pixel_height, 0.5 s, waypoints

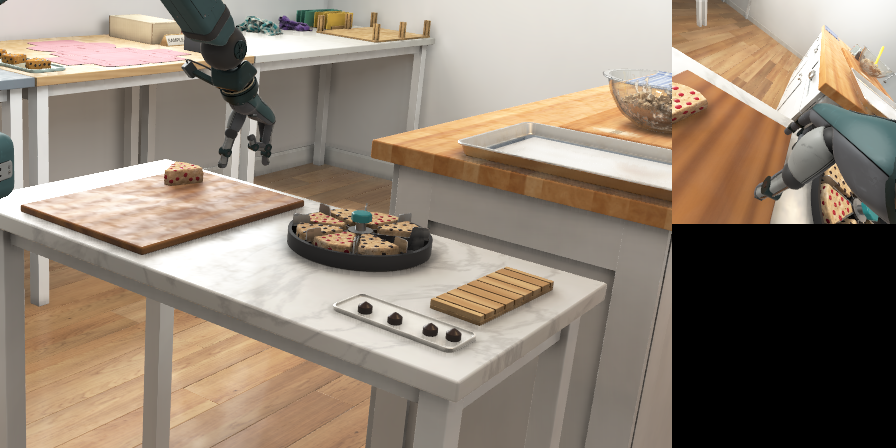R -128 434 1740, -14 99 3, 69 8 72, 60, tips 15 -4 125, 15 98 126, 6 44 75. Base. Camera 534, 2 30 95, 100 -8 0

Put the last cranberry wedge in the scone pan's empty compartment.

R184143092496473502499t500500500i500500500m501500499 B500500500
